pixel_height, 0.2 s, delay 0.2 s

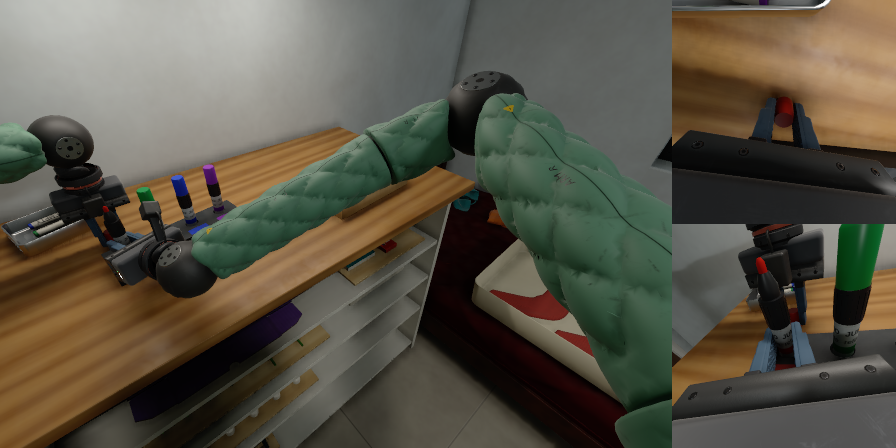R -400 379 454, -84 17 51, 52 0 85, 20. L -470 417 515, 0 100 0, 75 0 66, 22. Base. Camera 436, 0 59 80, 100 0 0

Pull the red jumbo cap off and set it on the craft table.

R121241057500500500480 L112237018500500500514 B500500500
